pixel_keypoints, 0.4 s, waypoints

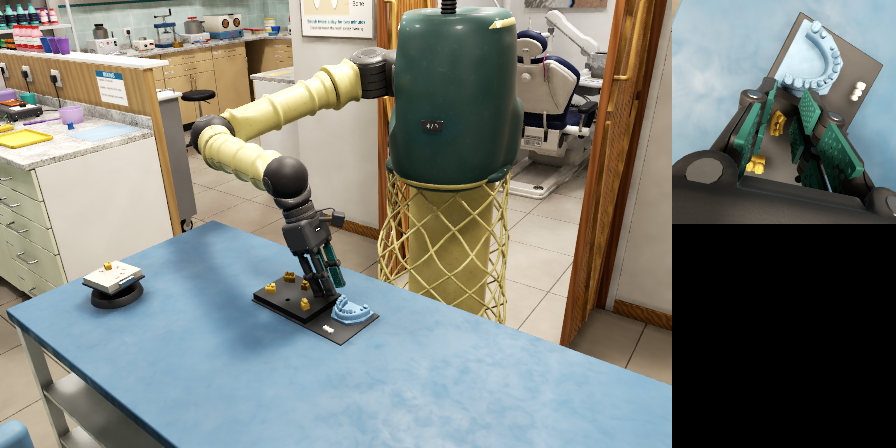R -17 121 1078, 35 91 23, -48 38 -79, 25. Camera 611, -4 -91 -42

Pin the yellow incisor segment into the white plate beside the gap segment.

R471511503494585498487595508
